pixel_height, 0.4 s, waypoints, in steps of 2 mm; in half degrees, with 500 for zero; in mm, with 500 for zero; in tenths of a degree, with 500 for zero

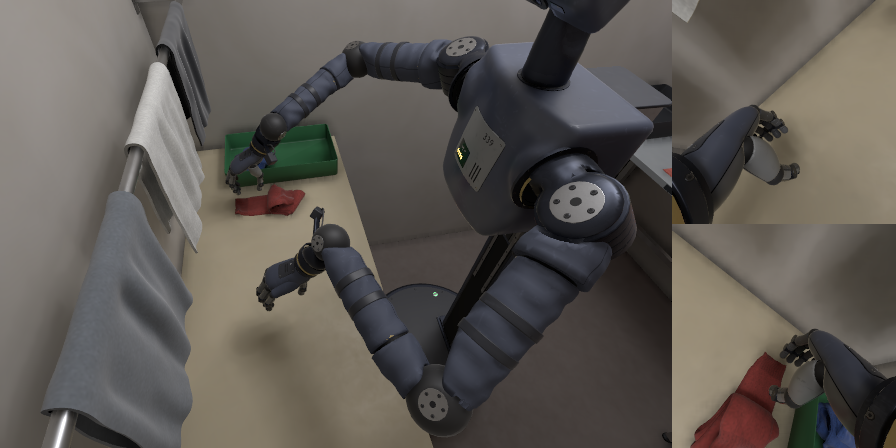R -266 747 775, 0 100 -1, -98 0 -20, 47, tips 15 16 124, 21 78 125, 4 78 125, -12 78 122, -28 80 109. L -114 723 405, 0 100 0, 99 0 11, 52, tips 15 -13 124, 21 -80 125, 4 -80 125, -13 -81 122, -27 -83 109. Base. Camera 1636, 0 76 65, 100 0 0

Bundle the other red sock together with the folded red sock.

R242190440500500501499t500500500m500500500r500500500l500500500 L285291457t500500500i500500500m500499500r500500500l500500500
